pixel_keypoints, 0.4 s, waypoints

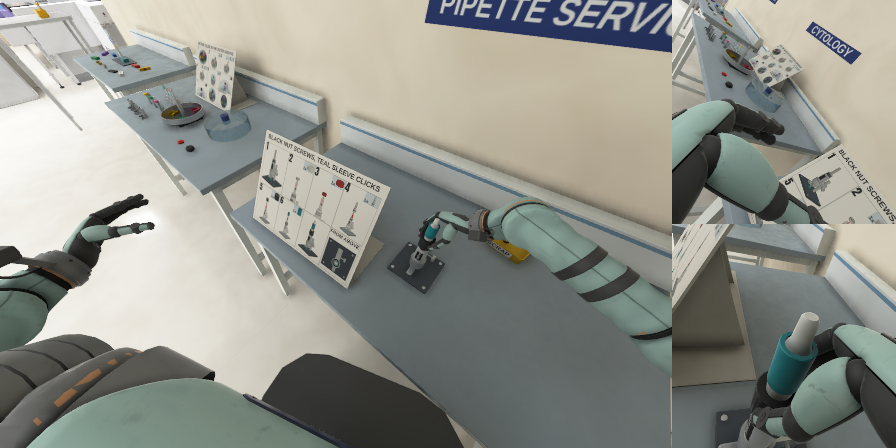R 226 40 561, -43 66 62, -22 -74 63, 28, tips 14 19 105, 18 59 106, 4 60 106. L -352 -21 413, 77 -45 46, 64 52 -56, 81, tips 13 10 103, 18 -89 104, 3 -89 105. Base. Camera 624, -3 -64 -77

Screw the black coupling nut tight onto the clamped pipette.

R632500435586530514592517488t499516496i499488497m500492498 L221529501313503502303462501 B500500500
